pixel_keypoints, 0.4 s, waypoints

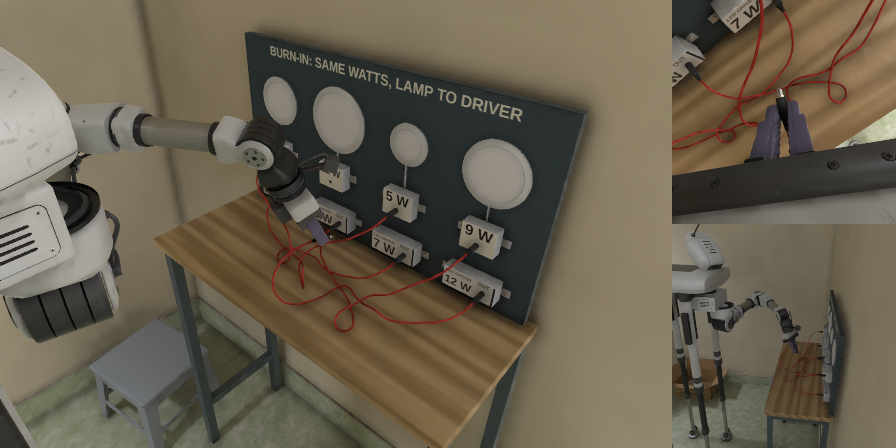R -31 21 927, 39 66 64, 40 50 -76, 10. Base. Camera 680, 0 -83 -55

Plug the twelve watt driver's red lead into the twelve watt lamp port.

R454393608471450606478455620
